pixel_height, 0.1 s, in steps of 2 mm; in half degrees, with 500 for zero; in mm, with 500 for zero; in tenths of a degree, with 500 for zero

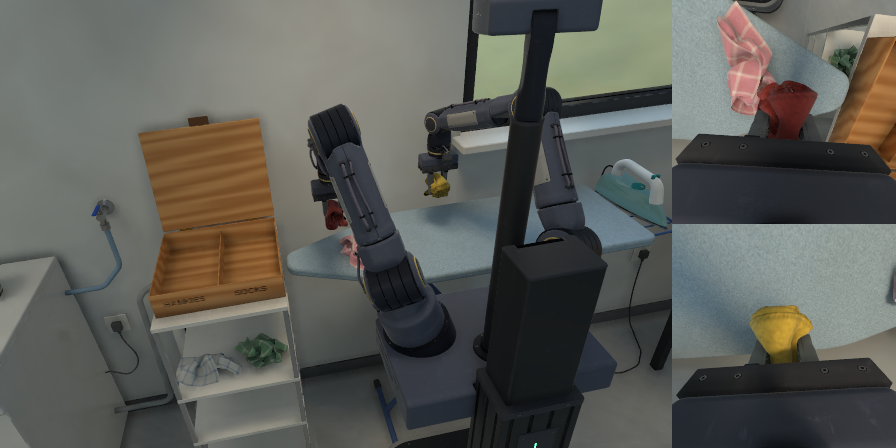R 265 724 1323, 0 100 0, -98 0 -18, 28. L -56 723 1192, 0 100 0, -98 0 -18, 30. Base. Camera 1745, -4 53 85, 100 7 0

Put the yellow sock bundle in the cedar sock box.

R436188511500500500499 L333216511500500500499 B500503500
